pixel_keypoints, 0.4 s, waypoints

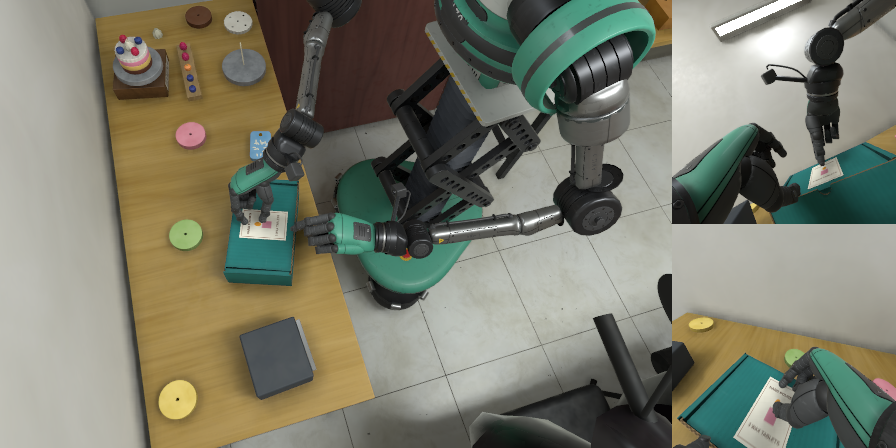R -172 -11 974, -4 76 65, -99 5 -11, 11, tips 11 27 125, 15 63 126, 7 44 74, -10 40 66, -21 39 59. L -61 16 942, -87 14 46, 49 26 83, 27, tips 16 -17 124, 15 -75 125, 6 -44 74, -10 -41 66, -21 -39 60. Base. Camera 1792, 6 -41 -91

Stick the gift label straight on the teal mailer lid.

R430419501438492501426492501t503504500i500500500m500500500r500500500l500500500 L526502484477518482466512487t500499500i500500500m500500499r500500500l500500500
